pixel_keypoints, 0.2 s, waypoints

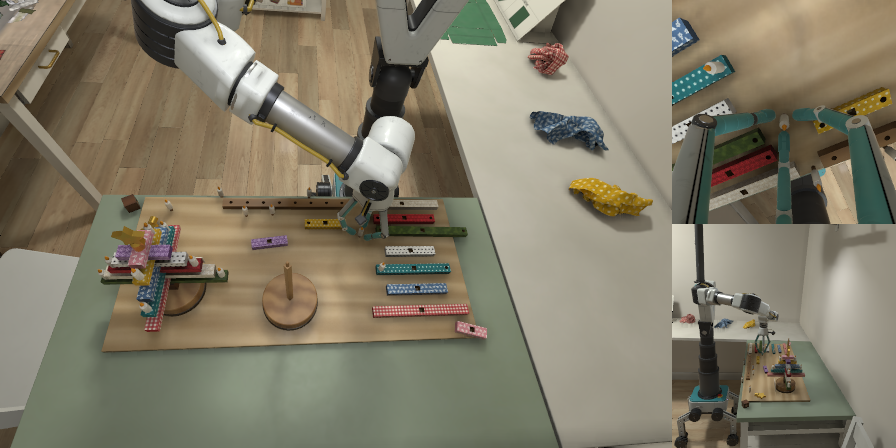R 62 16 813, -9 51 86, -60 -71 36, 25, tips 0 -19 199, 16 10 200, -16 10 199. Base. Camera 740, 9 -51 -85

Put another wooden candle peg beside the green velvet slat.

R533468503529518504520501501t500500500i500500500m500500500 B500500500
